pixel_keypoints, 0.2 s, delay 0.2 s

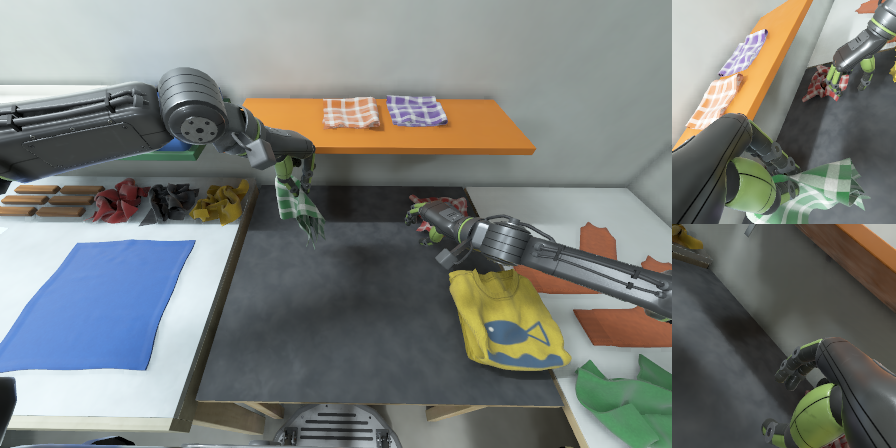R 205 17 651, -16 35 92, -42 -87 26, 39, tips 15 20 124, 23 74 125, 6 74 125, -9 41 66, -21 39 60. L -65 -69 489, 7 60 79, -73 57 -37, 0, tips 13 -35 125, 24 -49 125, 6 -51 126, -10 -43 56, -22 -42 51. Base. Camera 610, 0 -66 -75

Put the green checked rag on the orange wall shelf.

R605480500587526499573491502t500500500i500500500m500500500r500500499l500500500 L435309413447415427457403438t504474490i496512495m499510494r500500500l500500500 B500500500
